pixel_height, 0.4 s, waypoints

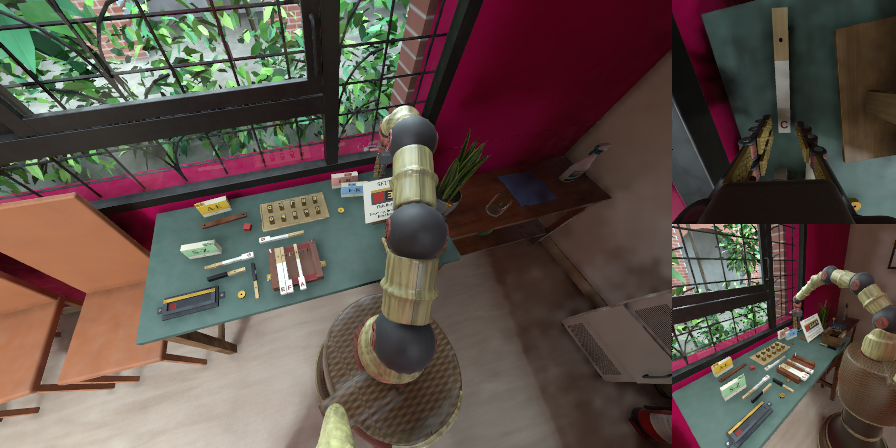R 210 857 819, 0 100 0, 11 0 -99, 38. Base. Camera 906, 0 84 54, 100 0 0

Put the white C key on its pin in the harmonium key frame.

R378176049 B500500500
